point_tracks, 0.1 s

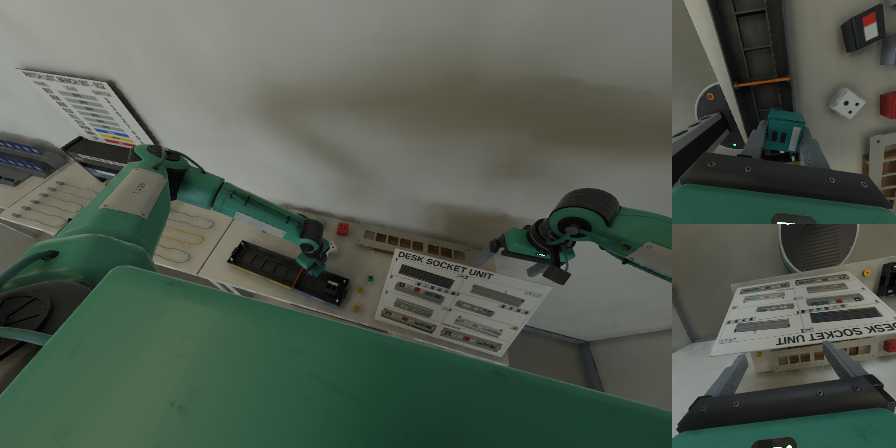R 418 104 551, 0 57 82, -97 -20 14, 110. L -72 149 804, 1 57 82, 63 -64 44, 47. Base. Head 14 55. Camera 856, 0 -57 -82
0: (541.8, 240.1, 0.453)
1: (533.8, 271.1, 0.543)
2: (477.0, 259.2, 0.560)
10: (311.9, 248.7, 0.705)
11: (321.1, 257.9, 0.819)
12: (308.6, 271.4, 0.789)
base: (0.000, 0.000, 0.000)
head: (0.246, 0.962)

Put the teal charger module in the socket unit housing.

0: (541.5, 240.0, 0.453)
1: (533.6, 271.0, 0.542)
2: (476.7, 259.2, 0.560)
10: (301.2, 253.6, 0.704)
11: (309.4, 262.2, 0.817)
12: (301.6, 275.8, 0.788)
